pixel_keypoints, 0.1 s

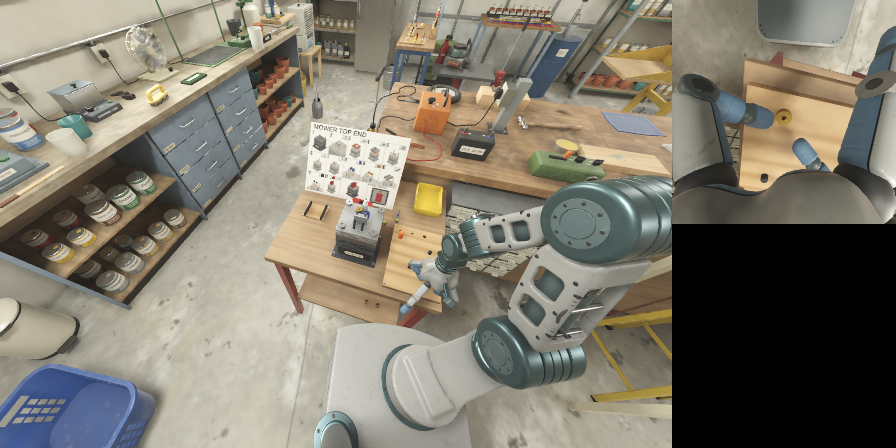R 305 211 754, 0 60 80, -65 -61 46, 36, tips 0 -28 128, 124 0 138, 0 28 128, -124 0 138. Base. Camera 748, 0 -60 -80

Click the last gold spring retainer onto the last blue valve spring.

R601570508594600510583585504t500501499i500500500m500500500r500500501 B500500500
